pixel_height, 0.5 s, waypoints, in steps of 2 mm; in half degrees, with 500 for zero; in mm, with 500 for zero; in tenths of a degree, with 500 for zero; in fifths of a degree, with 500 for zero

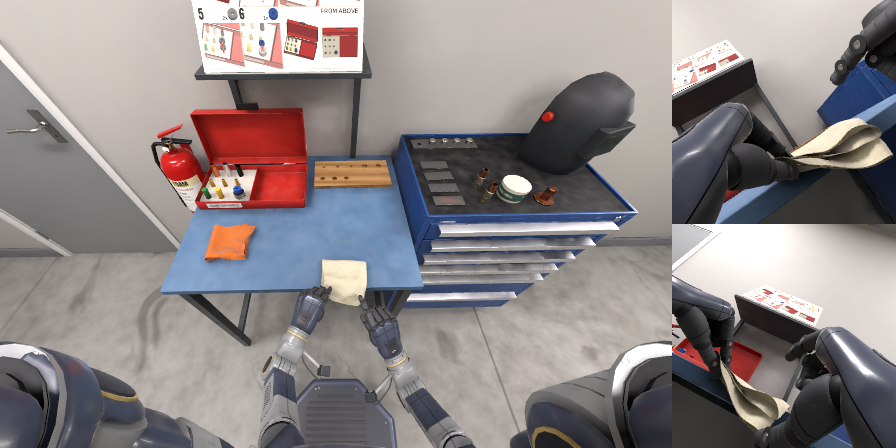R 76 711 244, -45 24 86, -11 -97 21, 57, tips 15 -2 124, 15 96 125, 6 43 75, -10 40 67, -21 39 60. L -24 710 297, 38 50 78, -22 87 -45, 0, tips 15 -39 126, 17 -54 126, 6 -45 63, -10 -43 56, -22 -42 51. Base. Head 0 52. Camera 1572, 0 79 62, 100 0 0

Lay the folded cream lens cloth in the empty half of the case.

R357310423513500507502t500499500i500500500m500500500r499500500l500500500 L327291431t502481494i502514495m500500500r500500500l500500500 B500500500
